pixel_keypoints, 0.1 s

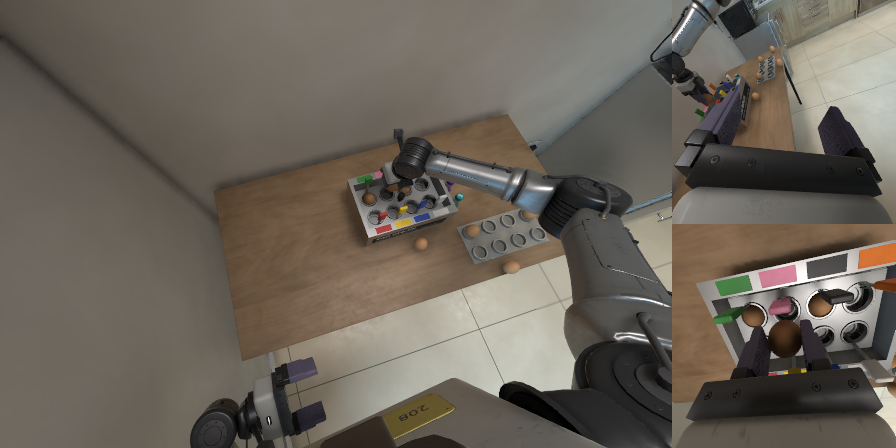R 173 -135 805, -7 12 99, 96 -27 10, 38. L -42 318 511, 94 -20 26, 15 96 23, 94. Base. Camera 900, 0 -34 -94

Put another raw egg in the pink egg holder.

R564423563545442554560437553 L413783500
